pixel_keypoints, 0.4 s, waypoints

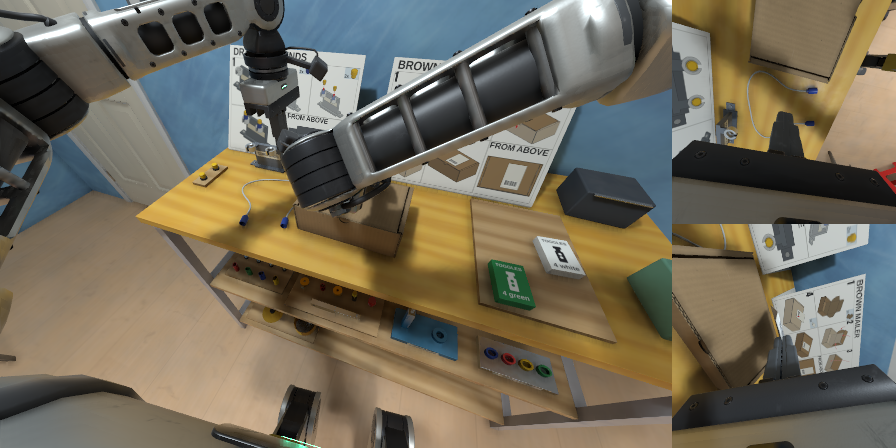R 51 -100 406, 31 -25 92, 18 -93 -31, 0. L -110 -166 470, 0 68 73, -34 69 -64, 0. Base. Head 12 47. Camera 399, 0 -68 -73

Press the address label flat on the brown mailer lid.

R509445558525445544528425541 L475291508478392506482385506 B500500500
